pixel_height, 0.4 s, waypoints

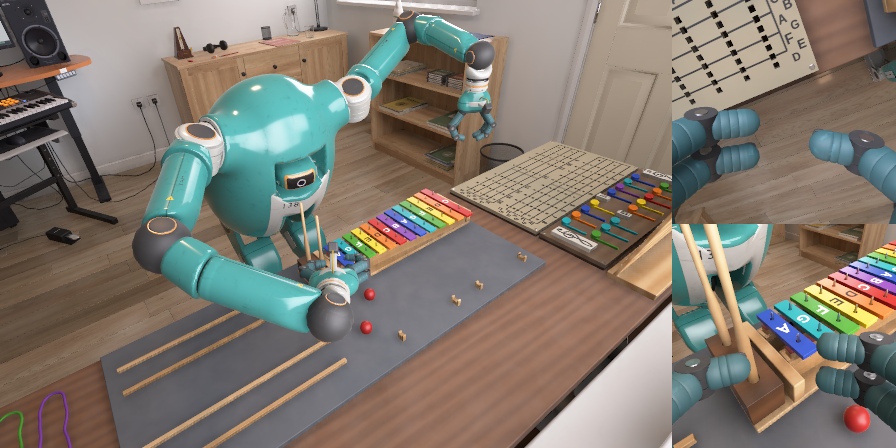R -39 534 637, 1 32 95, 100 0 -2, 38, tips 0 -29 130, 12 27 131, -12 26 131. L 357 490 1103, -1 100 0, -99 -1 -15, 28, tips 0 24 129, 12 -22 131, -12 -22 130. Base. Camera 662, -4 57 82, 100 7 0

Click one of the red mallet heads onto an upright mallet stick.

R347269102448474495501t500500499i500500500m500500500 L468139172500500500501t500499501i500501500m500500500 B500500500
